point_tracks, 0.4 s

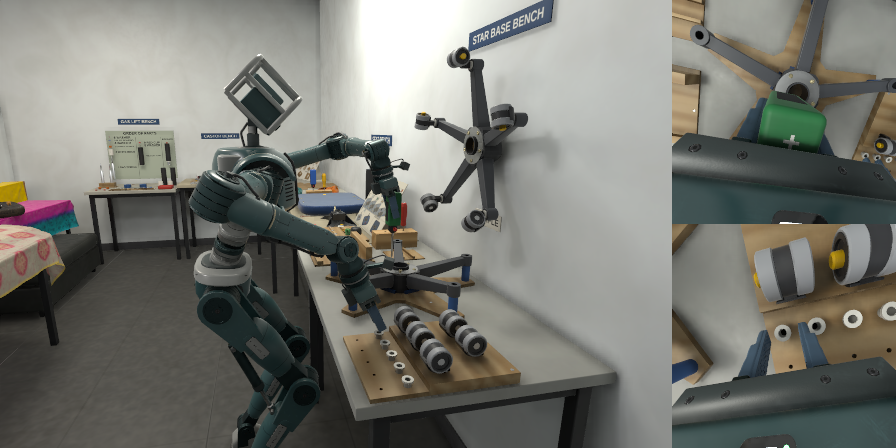R 102 236 961, 43 86 29, 20 23 -95, 36. L 185 -36 1284, 27 93 26, 20 21 -96, 42. Base. Camera 500, 0 -97 -23
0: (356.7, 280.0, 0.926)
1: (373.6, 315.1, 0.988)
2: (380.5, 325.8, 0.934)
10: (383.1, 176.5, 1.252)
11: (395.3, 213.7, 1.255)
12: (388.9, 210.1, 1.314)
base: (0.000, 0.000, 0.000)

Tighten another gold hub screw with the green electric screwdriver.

0: (356.7, 280.0, 0.926)
1: (373.6, 315.1, 0.988)
2: (380.6, 325.8, 0.934)
10: (382.8, 180.5, 1.257)
11: (394.4, 217.2, 1.264)
12: (389.1, 214.1, 1.314)
